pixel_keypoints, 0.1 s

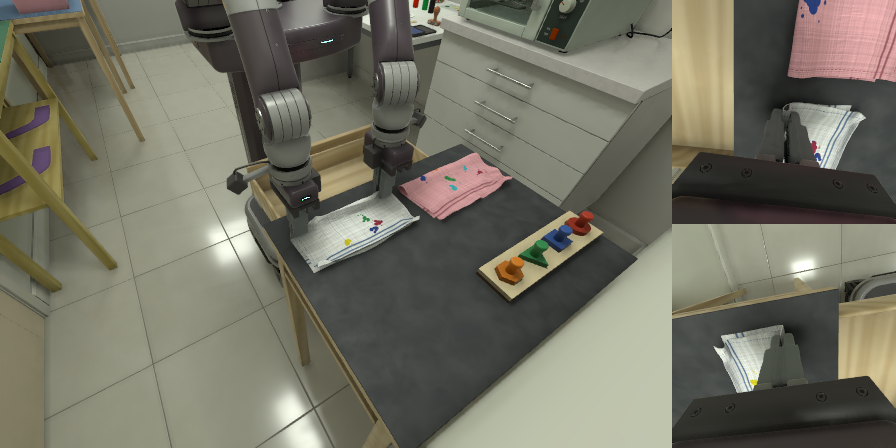R -71 7 593, 1 71 71, -53 -60 61, 3. L 101 -74 671, 1 70 72, 52 61 -60, 9. Base. Camera 1256, 2 -67 -74

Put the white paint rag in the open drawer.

R454393476463479485459472479 L553343481549425489543417481 B500500500
